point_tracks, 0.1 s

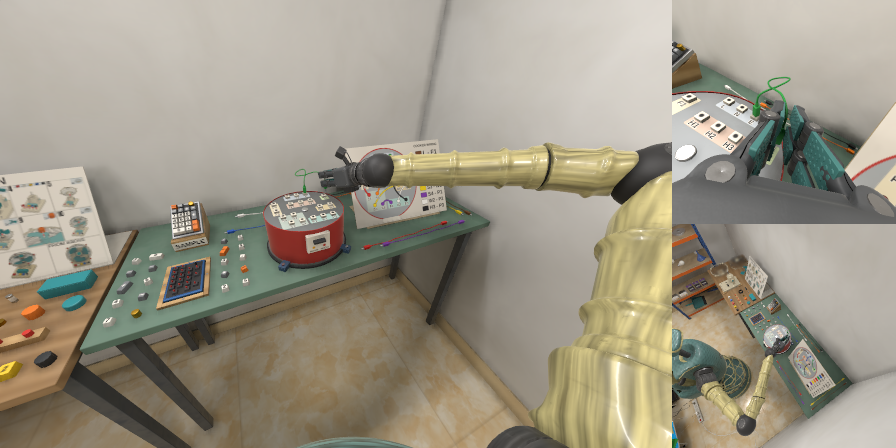R -33 -153 754, -62 -8 78, 74 -37 56, 10. Base. Head -18 34. Camera 494, 0 -83 -56
0: (349.2, 174.1, 0.660)
1: (321.7, 178.6, 0.745)
2: (328.7, 176.3, 0.762)
base: (0.000, 0.000, 0.000)
head: (-0.313, 0.593)

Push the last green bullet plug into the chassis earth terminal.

0: (348.7, 175.0, 0.661)
1: (321.5, 179.3, 0.746)
2: (328.1, 177.1, 0.762)
